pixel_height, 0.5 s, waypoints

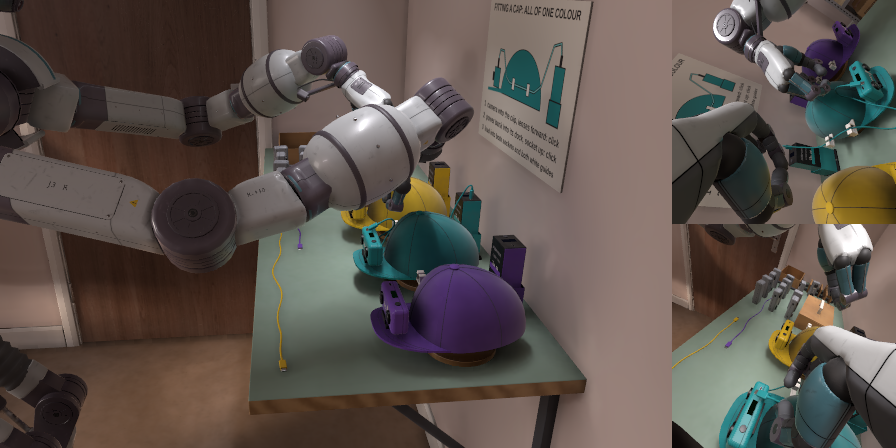R 107 409 1062, -17 98 -2, -9 0 100, 9, tips 24 37 133, 26 79 135, 8 54 93. L 131 328 1266, 54 83 15, -46 14 88, 0, tips 23 -50 133, 29 -66 135, 9 -55 86. Base. Camera 573, 0 39 92, 100 0 0

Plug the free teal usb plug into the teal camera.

R377213144508521487491t501509497i501492497m501499496 L392140244t501499500i500501500m500500499 B500500500
